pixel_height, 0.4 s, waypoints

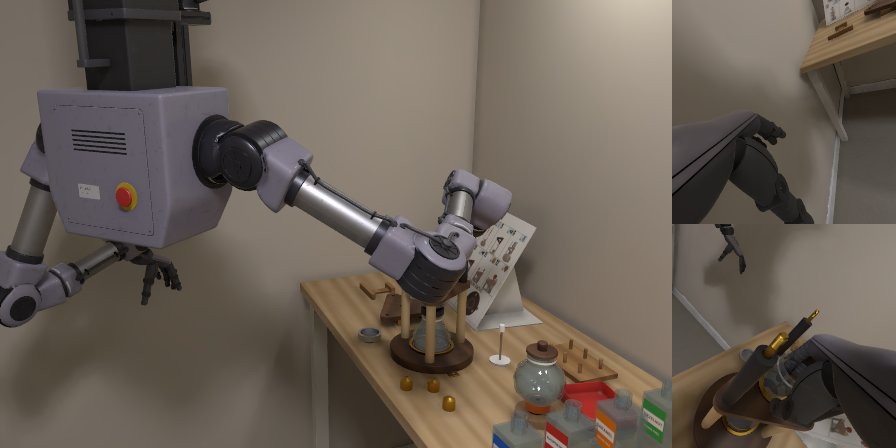R 233 497 1333, -3 100 5, -53 -6 84, 23, tips 15 29 124, 22 67 125, 5 67 125, -11 40 66, -27 38 59. L -470 626 1558, 1 100 0, -47 0 -88, 96, tips 15 12 123, 26 -105 124, 5 -106 125, -16 -106 122, -40 -102 103. Base. Camera 706, 0 27 96, 100 1 0

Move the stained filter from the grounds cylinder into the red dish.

R444259245494500496499t500501500i500498500m500496499r500500500l500500500 L160292081 B500500500
